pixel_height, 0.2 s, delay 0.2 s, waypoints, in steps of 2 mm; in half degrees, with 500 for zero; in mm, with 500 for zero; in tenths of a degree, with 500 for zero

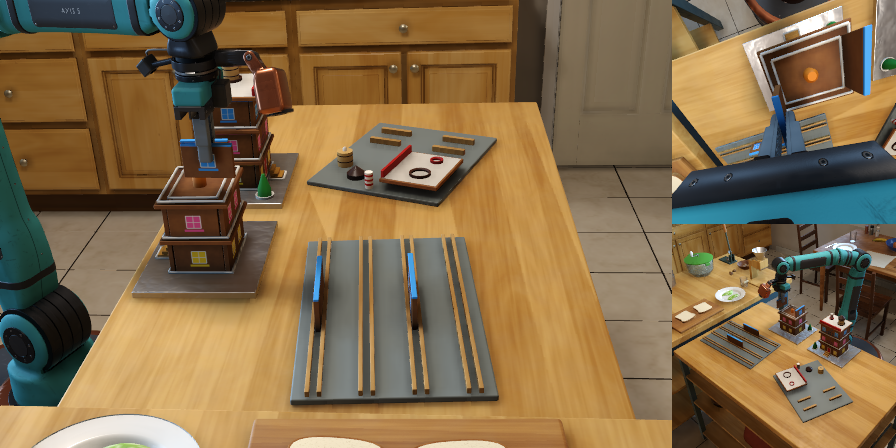R -223 516 1283, 1 100 0, 16 0 99, 8. Base. Camera 1597, -2 45 89, 100 5 0

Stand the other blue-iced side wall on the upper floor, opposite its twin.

R186166530500492500501 B501499500
